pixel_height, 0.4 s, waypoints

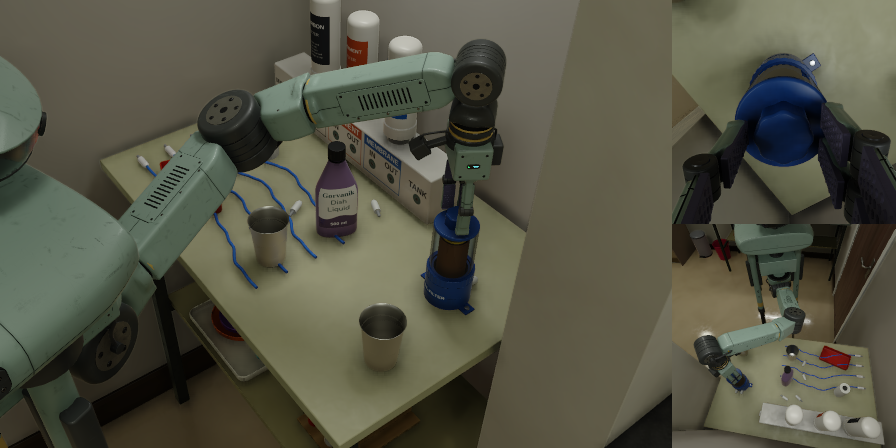R 193 779 894, 1 100 0, -5 0 100, 49. Base. Camera 963, 0 67 74, 100 0 0

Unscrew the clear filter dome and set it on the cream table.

R457213179500510501451 B500500500
